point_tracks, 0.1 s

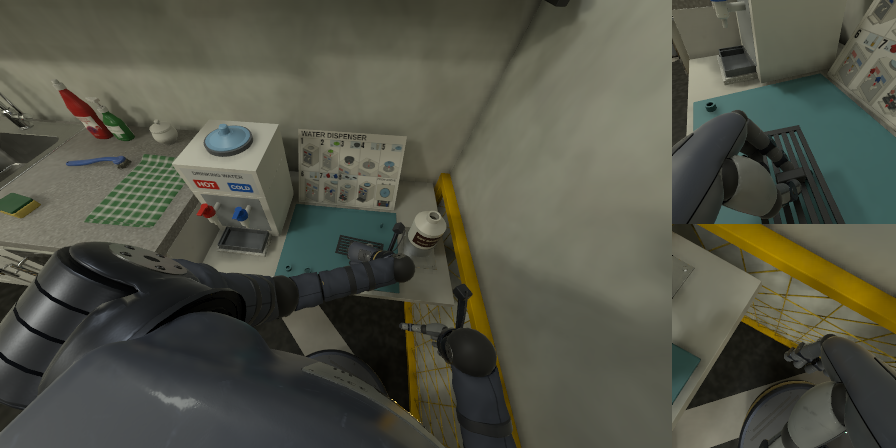R 222 278 592, -49 21 85, 85 34 40, 96, tips 15 -12 123, 21 106 124, 4 106 125, -13 107 122, -28 104 102. L 82 79 785, 8 1 100, 98 20 -8, 1, tips 15 -34 124, 16 -56 126, 6 -44 68, -9 -40 60, -21 -40 54. Base. Head 28 54. Camera 764, 0 -59 -81
0: (464.0, 339.2, 0.491)
1: (403.5, 325.5, 0.569)
2: (434.3, 332.3, 0.615)
3: (0.015, -0.012, 0.123)
4: (0.021, 0.106, 0.124)
5: (0.004, 0.106, 0.125)
6: (-0.013, 0.107, 0.122)
7: (-0.028, 0.104, 0.102)
10: (359.7, 249.6, 0.665)
11: (361.7, 246.4, 0.784)
12: (355.6, 245.2, 0.785)
13: (0.015, -0.034, 0.124)
14: (0.016, -0.056, 0.126)
15: (0.006, -0.044, 0.068)
16: (-0.009, -0.040, 0.060)
17: (-0.021, -0.040, 0.054)
base: (0.000, 0.000, 0.000)
head: (0.489, 0.944)

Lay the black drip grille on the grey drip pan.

0: (463.8, 339.3, 0.491)
1: (403.3, 325.6, 0.569)
2: (434.2, 332.4, 0.615)
10: (342.5, 249.5, 0.657)
11: (346.8, 246.2, 0.776)
12: (341.0, 245.0, 0.777)
13: (0.017, -0.045, 0.121)
14: (0.018, -0.046, 0.122)
15: (0.006, -0.044, 0.065)
16: (-0.010, -0.040, 0.059)
17: (-0.021, -0.041, 0.052)
head: (0.487, 0.944)
